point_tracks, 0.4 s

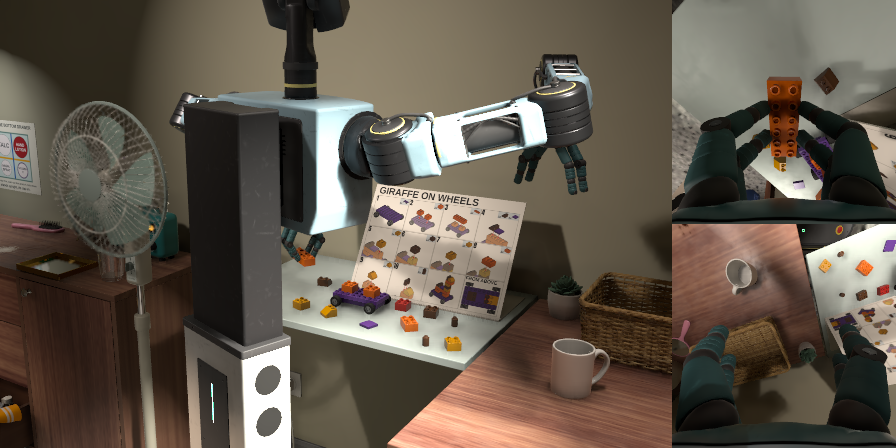R 435 -86 1600, 0 97 26, -64 -20 75, 112, tips 19 -66 131, 19 66 131, -19 66 131, -19 -66 131. L -88 77 2074, 0 96 27, 91 -12 41, 25, tips 19 20 130, 19 -20 131, -19 -20 131, -19 21 131. Base. Camera 721, 0 -97 -26
0: (553.6, 121.5, 1.569)
1: (577.3, 185.9, 1.551)
2: (522.9, 175.5, 1.649)
3: (0.019, -0.066, 0.131)
4: (0.019, 0.066, 0.131)
5: (-0.019, 0.066, 0.131)
6: (-0.019, -0.066, 0.131)
10: (300.8, 208.3, 2.041)
11: (309.3, 251.2, 2.083)
12: (293.7, 253.5, 2.065)
13: (0.019, 0.020, 0.130)
14: (0.019, -0.020, 0.131)
15: (-0.019, -0.020, 0.131)
16: (-0.019, 0.021, 0.131)
base: (0.000, 0.000, 0.000)

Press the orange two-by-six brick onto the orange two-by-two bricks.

0: (553.9, 121.8, 1.569)
1: (577.7, 186.2, 1.551)
2: (523.3, 175.8, 1.649)
10: (331.6, 213.4, 1.962)
11: (335.2, 257.9, 2.005)
12: (327.6, 260.7, 1.982)
13: (0.019, -0.005, 0.118)
14: (0.019, 0.019, 0.107)
15: (-0.019, 0.018, 0.107)
16: (-0.019, -0.018, 0.108)
